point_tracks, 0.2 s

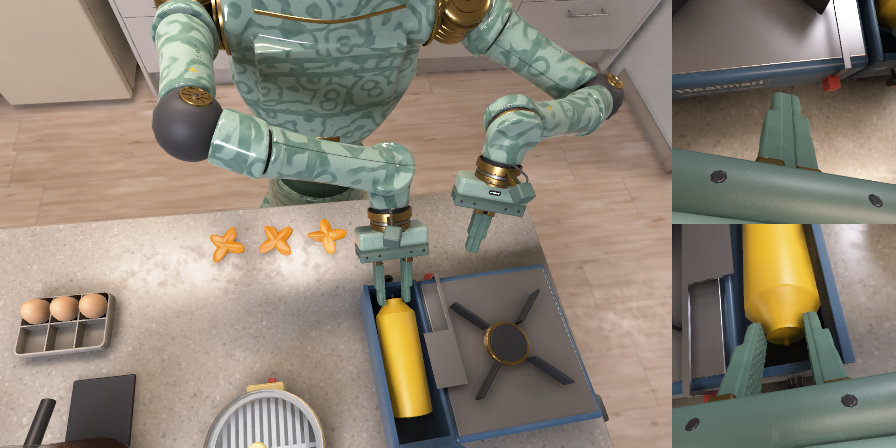R 96 119 706, 8 95 29, -99 12 -12, 31. L 238 35 735, -14 88 45, -98 -18 4, 0. Camera 772, 4 -45 -89
0: (389.4, 226.0, 0.672)
1: (407.3, 292.0, 0.709)
2: (377.7, 296.3, 0.703)
10: (493.2, 178.9, 0.681)
11: (466.1, 241.9, 0.735)
12: (477.6, 244.0, 0.734)

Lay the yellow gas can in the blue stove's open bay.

0: (389.6, 237.4, 0.681)
1: (406.5, 303.9, 0.712)
2: (380.6, 307.7, 0.707)
10: (493.2, 179.0, 0.681)
11: (466.1, 242.0, 0.735)
12: (477.5, 244.0, 0.735)
